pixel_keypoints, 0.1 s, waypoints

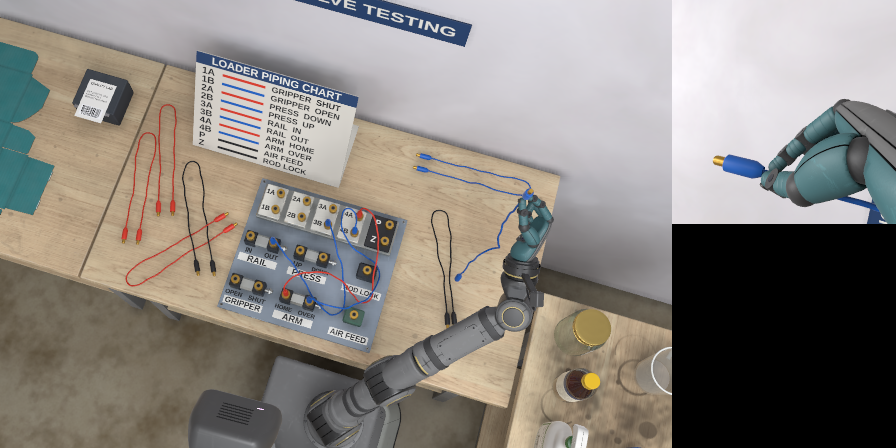R 322 -39 1306, -47 -69 -55, 72 -66 21, 0, tips 13 35 104, 13 48 105, 5 38 53. Base. Camera 1957, 2 -29 -96

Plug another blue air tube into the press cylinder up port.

R704539497678472497686461497t500505498i501495498m500500500 B459546500
